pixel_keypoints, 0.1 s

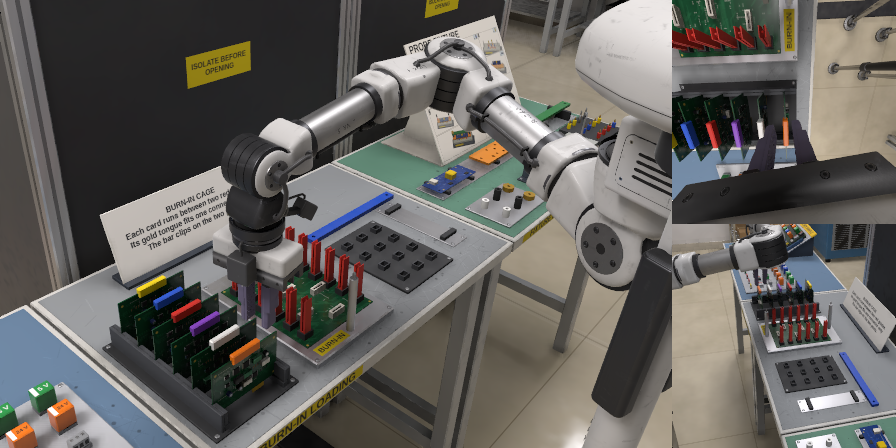R -105 121 927, -5 85 52, 86 30 -40, 23. Base. Camera 737, 5 -85 -52

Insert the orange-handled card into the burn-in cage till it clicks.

R410538486400639490423659484 B500500500
